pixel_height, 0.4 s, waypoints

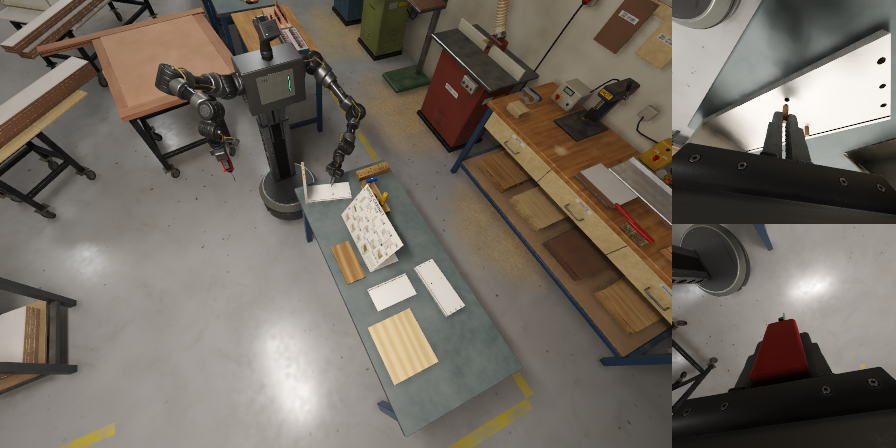R -497 1078 915, 0 100 1, 33 1 -94, 42. L 25 1515 1133, -20 94 -28, 82 0 -57, 6. Base. Camera 1575, 3 88 48, 100 -4 0

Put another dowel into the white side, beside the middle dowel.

R225161498500500500490 L331183049500500500494
